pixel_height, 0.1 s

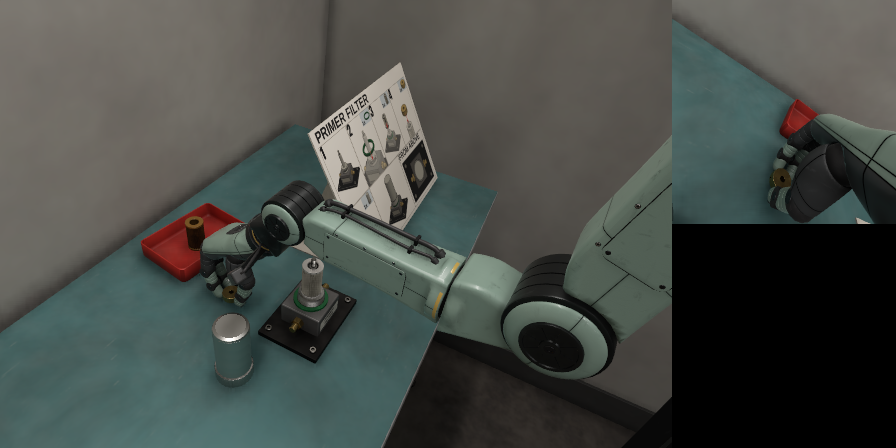R -131 617 558, 0 100 0, -79 0 62, 21, tips 20 35 148, 31 75 150, 7 75 150, -14 48 73. Camera 636, 5 63 78, 100 -9 0

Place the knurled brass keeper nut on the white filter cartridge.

R230289021500500500485t502531489i497485495m500484493r500501497
